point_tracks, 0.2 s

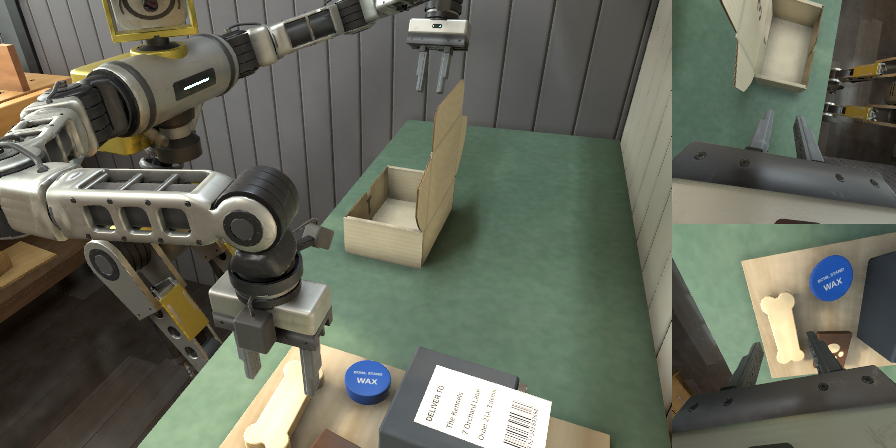R -60 163 543, 4 85 53, 94 15 -32, 61. L 184 -268 965, -14 98 15, -91 -19 38, 29. Base. Camera 492, -4 -85 -52
0: (268.0, 286.7, 0.479)
1: (248.0, 363.2, 0.556)
2: (314.3, 381.5, 0.530)
10: (440.1, 21.3, 0.948)
11: (417.4, 84.4, 0.974)
12: (441.9, 86.4, 0.956)
base: (0.000, 0.000, 0.000)

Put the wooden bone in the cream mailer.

0: (269.2, 288.9, 0.482)
1: (249.4, 365.4, 0.557)
2: (315.5, 383.7, 0.531)
10: (440.0, 21.5, 0.948)
11: (417.4, 84.6, 0.975)
12: (442.0, 86.5, 0.956)
